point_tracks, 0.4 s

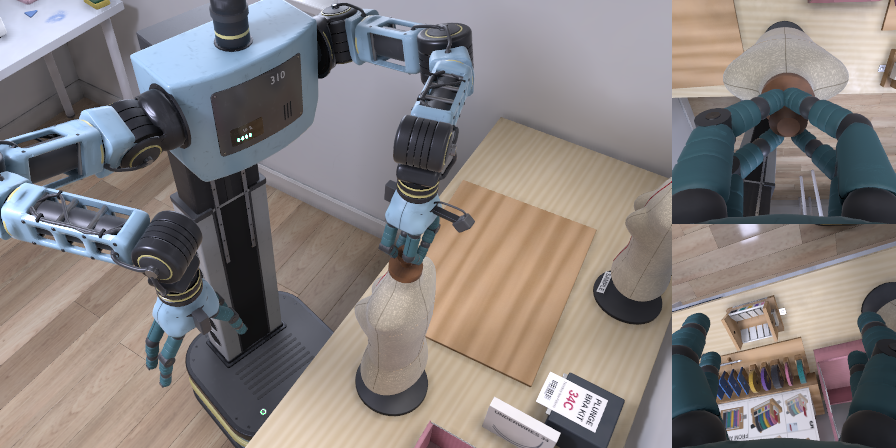R -204 177 939, 0 67 74, 75 -49 44, 112, tips 19 -66 131, 19 66 131, -19 66 131, -19 -66 131. L 116 42 1012, 0 68 74, -58 60 -55, 0, tips 20 6 129, 19 -6 129, -19 -7 130, -19 14 130. Base. Camera 1996, 0 -68 -74
0: (181.5, 294.7, 0.850)
1: (157.0, 369.4, 0.909)
2: (232.9, 318.1, 0.968)
3: (0.019, -0.066, 0.131)
4: (0.019, 0.066, 0.131)
5: (-0.019, 0.066, 0.131)
6: (-0.019, -0.066, 0.131)
10: (415.0, 195.8, 0.924)
11: (404.7, 253.3, 1.007)
12: (411.2, 245.4, 1.018)
13: (0.020, 0.006, 0.129)
14: (0.019, -0.006, 0.129)
15: (-0.019, -0.007, 0.130)
16: (-0.019, 0.014, 0.130)
base: (0.000, 0.000, 0.000)

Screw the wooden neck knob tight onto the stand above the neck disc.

0: (180.9, 295.0, 0.850)
1: (156.5, 369.7, 0.909)
2: (232.5, 318.4, 0.968)
10: (413.6, 197.5, 0.926)
11: (403.6, 254.6, 1.009)
12: (410.0, 246.7, 1.020)
13: (0.018, -0.002, 0.125)
14: (0.019, 0.010, 0.120)
15: (-0.019, 0.011, 0.120)
16: (-0.019, -0.006, 0.121)
